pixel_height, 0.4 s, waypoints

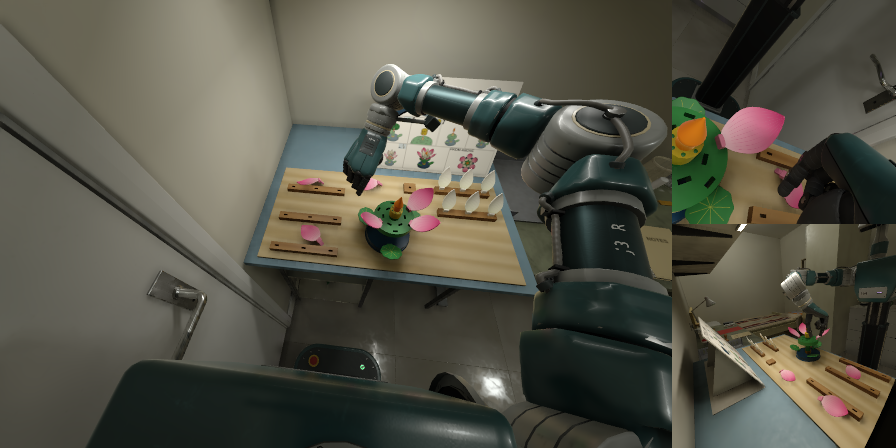R 71 443 397, -6 99 9, -46 6 -89, 17, tips 15 24 124, 15 70 125, 6 44 74, -10 40 65, -21 39 59. Base. Head 7 58. Camera 618, 0 85 53, 100 0 0

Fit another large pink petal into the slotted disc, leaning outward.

R341168174499589489501t500500500i500499501m500500500r500500500l500500500 B500500500
